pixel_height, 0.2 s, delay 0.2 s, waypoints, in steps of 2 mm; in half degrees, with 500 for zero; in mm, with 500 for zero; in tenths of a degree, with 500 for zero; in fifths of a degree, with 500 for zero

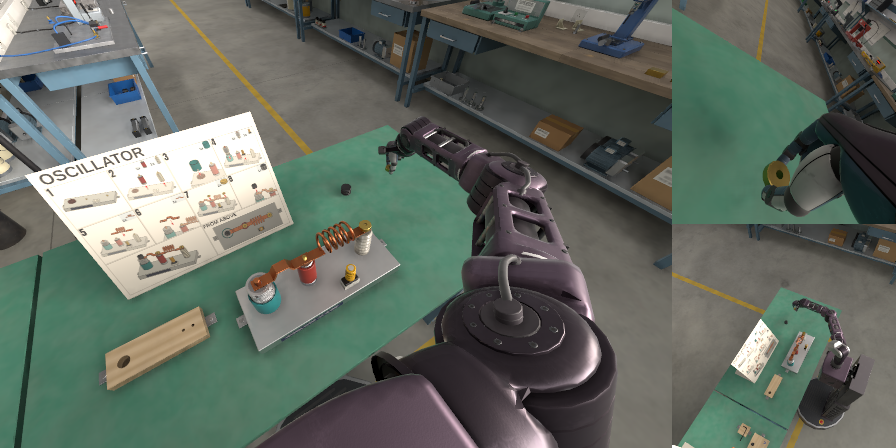R 169 515 629, 0 100 0, -9 0 100, 13, tips 13 21 104, 13 56 105, 6 36 56, -8 34 51, -18 33 46. Base. Head -32 52. Camera 1405, 0 79 61, 100 0 0

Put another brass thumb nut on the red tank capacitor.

R377153477500468500487t501512497i502488497m500500497r500500498l500500498 B501500500
